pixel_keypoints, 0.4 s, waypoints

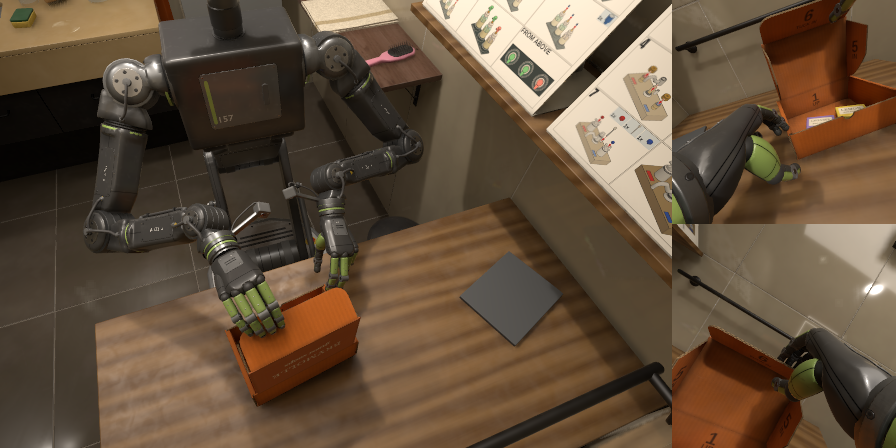R -105 163 710, 46 88 16, 32 0 -95, 24, tips 15 27 125, 21 67 125, 4 66 125, -12 65 121, -27 66 109. L -25 119 955, -23 88 42, -48 -48 73, 56, tips 15 -11 124, 24 -82 126, 6 -83 125, -10 -40 66, -22 -40 59. Base. Camera 1734, 3 -59 -81

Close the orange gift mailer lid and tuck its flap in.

R400532488431620500437630492t500496500i500503500m500505500r500506500l500507500 L499515510482568509493592523t500500500i497520497m500499500r500500500l500500499 B500500500
